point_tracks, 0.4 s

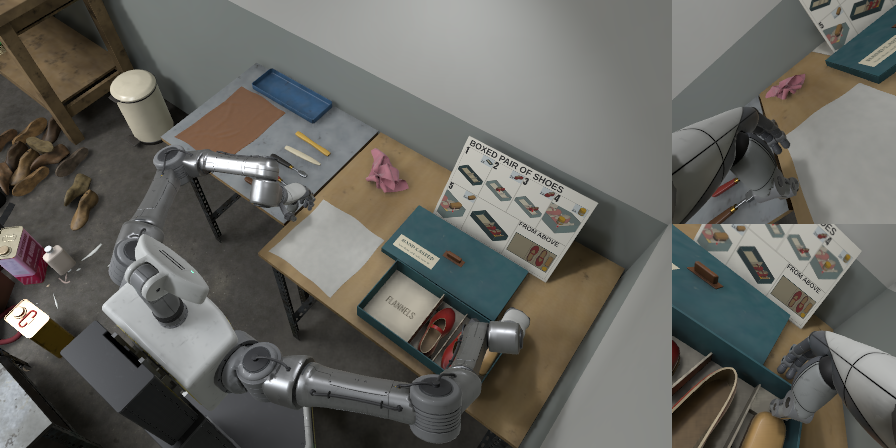R 484 311 1502, 4 55 84, 64 -66 40, 40, tips 14 23 134, 25 79 135, 6 79 135, -11 79 131. L -113 -39 1690, 4 54 84, -65 65 -39, 45, tips 14 -20 134, 25 -81 135, 6 -81 135, -11 -82 131. Base. Camera 1493, -4 -54 -84
0: (512.9, 314.4, 1.402)
1: (497.3, 338.7, 1.490)
2: (507.9, 323.4, 1.514)
3: (0.014, 0.023, 0.134)
4: (0.025, 0.079, 0.135)
5: (0.006, 0.079, 0.135)
6: (-0.011, 0.079, 0.131)
10: (296.4, 189.1, 1.589)
11: (293.4, 217.6, 1.678)
12: (307.1, 204.6, 1.703)
13: (0.014, -0.020, 0.134)
14: (0.025, -0.081, 0.135)
15: (0.006, -0.081, 0.135)
16: (-0.011, -0.082, 0.131)
base: (0.000, 0.000, 0.000)

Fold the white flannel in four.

0: (510.8, 317.8, 1.402)
1: (495.4, 341.9, 1.491)
2: (506.1, 326.5, 1.515)
3: (0.014, 0.023, 0.135)
10: (296.4, 189.0, 1.589)
11: (293.4, 217.6, 1.678)
12: (307.1, 204.6, 1.703)
13: (0.014, -0.019, 0.134)
14: (0.025, -0.082, 0.135)
